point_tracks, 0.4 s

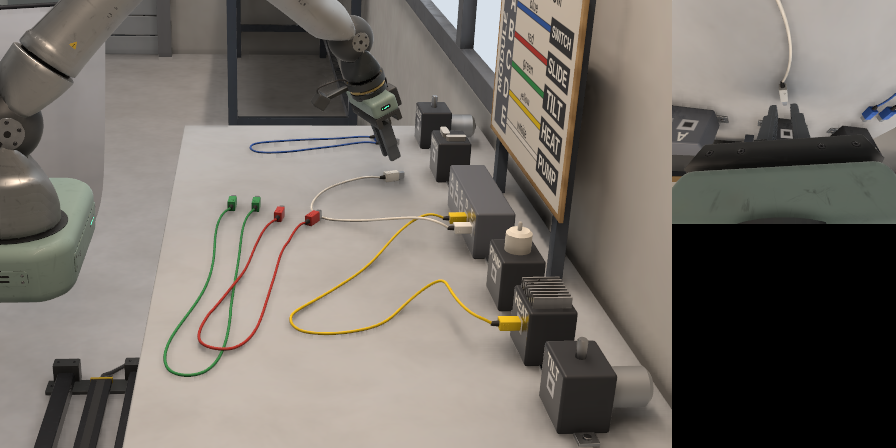R 96 -131 1836, 32 81 49, -39 -36 85, 18. Base. Camera 643, 3 -92 -39
0: (368.4, 91.0, 1.776)
1: (393.7, 152.8, 1.820)
2: (384.5, 146.4, 1.852)
base: (0.000, 0.000, 0.000)

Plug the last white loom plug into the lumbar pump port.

0: (375.1, 104.5, 1.757)
1: (395.3, 163.8, 1.818)
2: (386.2, 153.9, 1.847)
